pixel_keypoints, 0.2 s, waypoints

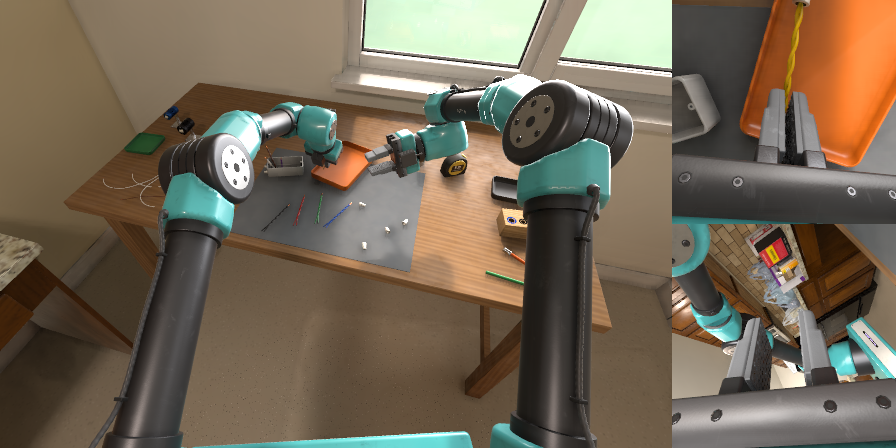R 88 -144 811, -95 32 3, 29 81 52, 26. L -28 -191 1015, 8 26 96, 92 36 -17, 4. Camera 696, 0 -66 -75

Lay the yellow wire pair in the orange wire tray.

R583384500 L484380513491410512487408511
